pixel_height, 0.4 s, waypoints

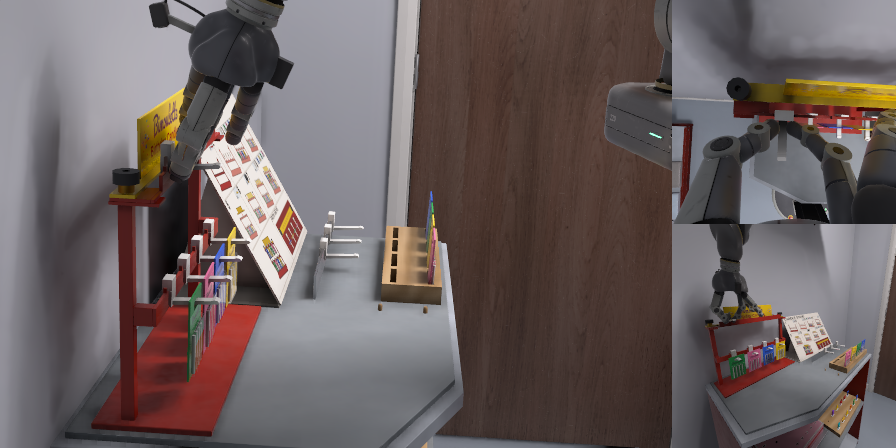R -160 250 1163, -39 92 6, 7 -3 100, 7, tips 0 -18 176, 30 122 159, 0 13 179, -30 126 155. Base. Camera 564, 1 27 96, 100 -4 0

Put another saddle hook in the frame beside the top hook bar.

R186170299500500500493t500506498i500504496m500491496r500500500 B500500500
